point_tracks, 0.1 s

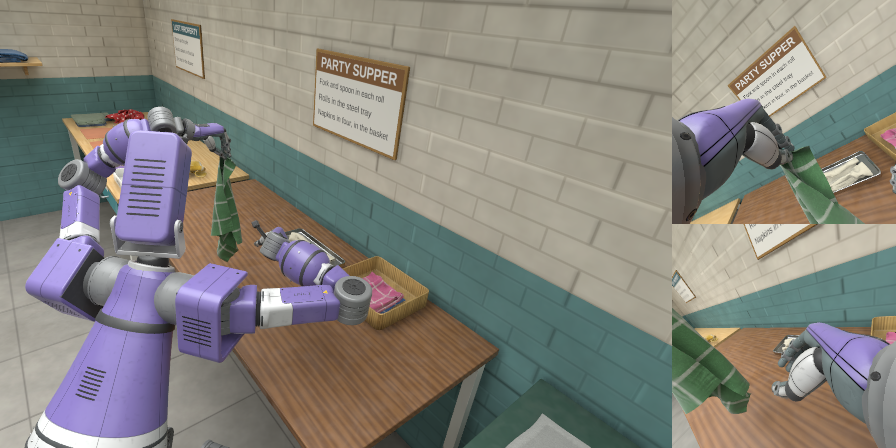R -250 57 1384, -67 24 70, 59 -39 70, 25, tips 15 27 124, 21 67 126, 4 67 125, -13 68 122. L -351 -225 1323, 30 63 72, -68 67 -31, 0, tips 14 -38 124, 22 -48 125, 3 -48 126, -12 -47 121. Base. Camera 937, 7 -88 -46
0: (281.5, 231.9, 1.300)
1: (255.9, 242.8, 1.368)
2: (265.5, 237.1, 1.400)
3: (0.015, 0.027, 0.124)
4: (0.021, 0.067, 0.126)
5: (0.004, 0.067, 0.125)
6: (-0.013, 0.068, 0.122)
10: (206.1, 122.8, 1.237)
11: (223.3, 154.8, 1.319)
12: (228.1, 150.9, 1.326)
13: (0.014, -0.038, 0.124)
14: (0.022, -0.048, 0.125)
15: (0.003, -0.048, 0.126)
16: (-0.012, -0.047, 0.121)
base: (0.000, 0.000, 0.000)

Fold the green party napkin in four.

0: (271.2, 234.0, 1.288)
1: (247.4, 241.6, 1.365)
2: (258.4, 237.0, 1.394)
3: (0.015, 0.026, 0.124)
10: (206.1, 122.8, 1.236)
11: (223.4, 154.8, 1.319)
12: (228.1, 150.9, 1.325)
13: (0.016, -0.048, 0.121)
14: (0.020, -0.041, 0.122)
15: (0.004, -0.044, 0.123)
